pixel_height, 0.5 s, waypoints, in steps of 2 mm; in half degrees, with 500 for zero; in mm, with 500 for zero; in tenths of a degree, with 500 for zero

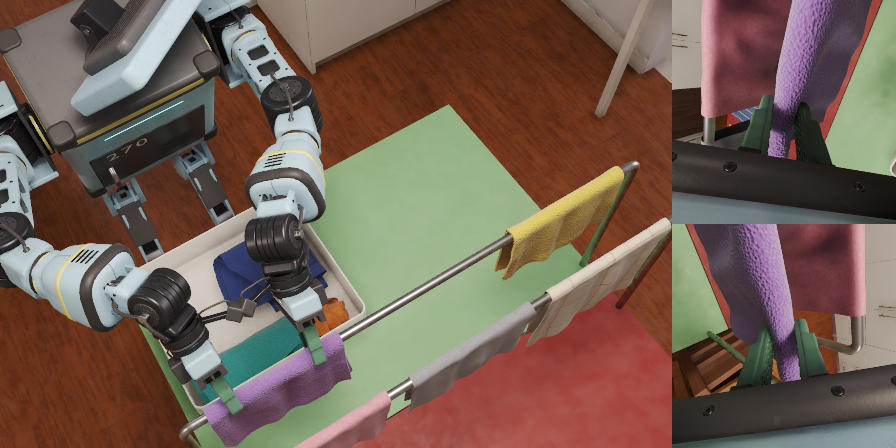R -216 1170 341, 41 76 -50, 40 -64 -65, 22. L -86 1171 417, 25 76 -60, -40 64 65, 21. Base. Camera 2372, -4 87 49, 100 4 0

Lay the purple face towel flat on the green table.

R227394604502500501498 L312347602501501499498 B500500500
